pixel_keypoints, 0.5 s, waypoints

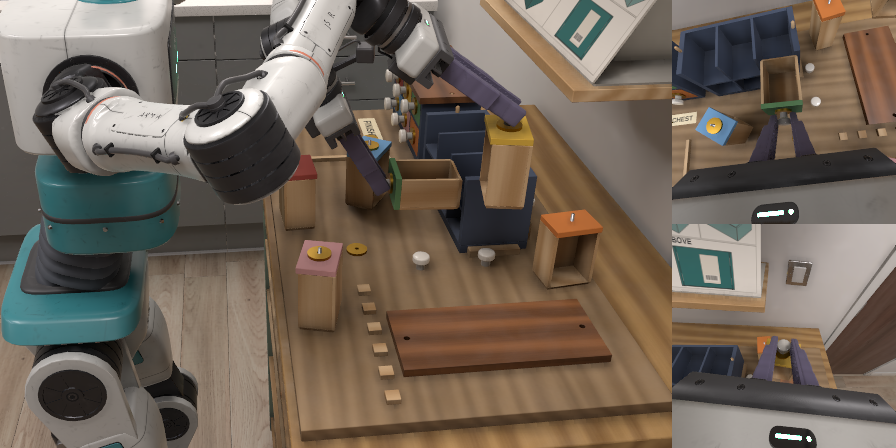R 215 -143 1047, 81 50 30, 0 52 -85, 24. L 63 -67 1277, 49 69 54, 15 54 -83, 23. Base. Camera 724, 2 -86 -51

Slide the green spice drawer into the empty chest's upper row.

R597246499671322491673332510 L512343501551437509548427494 B500500500
